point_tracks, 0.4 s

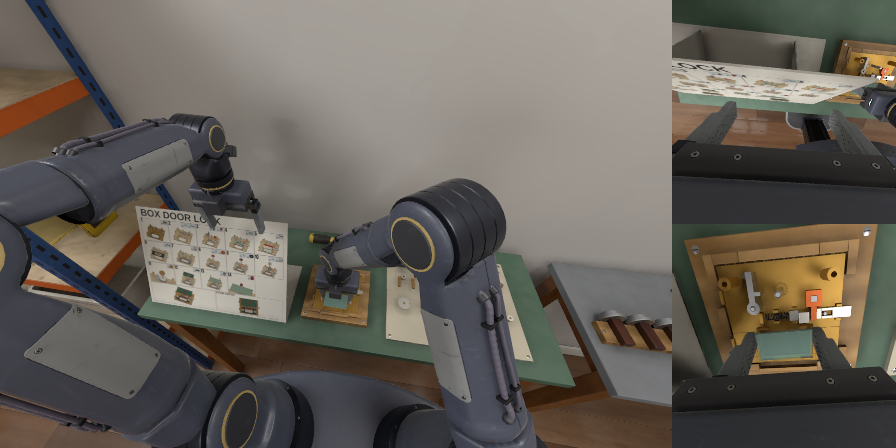R 2 206 732, -3 62 79, 99 13 -7, 66. L -233 3 586, 0 67 74, 99 11 -10, 110. Base. Camera 1589, 0 -67 -74
0: (336.9, 274.9, 0.638)
1: (321.1, 291.3, 0.735)
2: (350.1, 295.8, 0.729)
10: (217.5, 183.8, 0.497)
11: (262.0, 227.1, 0.580)
12: (209.3, 221.2, 0.593)
base: (0.000, 0.000, 0.000)

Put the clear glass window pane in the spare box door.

0: (337.3, 275.8, 0.638)
1: (323.3, 292.3, 0.735)
2: (349.2, 296.2, 0.729)
10: (217.6, 183.8, 0.497)
11: (262.0, 227.1, 0.580)
12: (209.3, 221.2, 0.592)
